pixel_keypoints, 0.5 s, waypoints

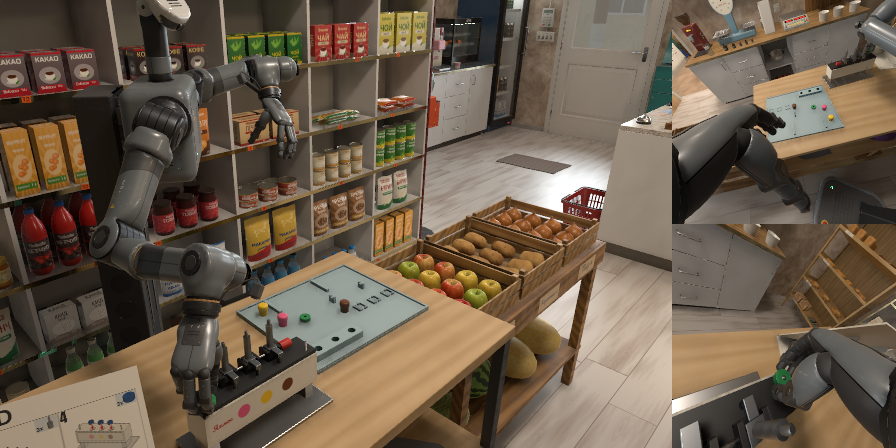R -214 291 892, 1 92 40, -11 40 -91, 19, tips 17 29 123, 25 65 124, 6 64 124, -13 42 57. L -193 -217 1503, -34 92 21, -80 -40 44, 96, tips 17 13 122, 29 -106 123, 6 -107 125, -18 -107 121. Base. Camera 1616, 0 -92 -40

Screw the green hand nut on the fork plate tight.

R364669500382748497361769502t499499500i500501500m500501500r500500500 L444322500 B500500500
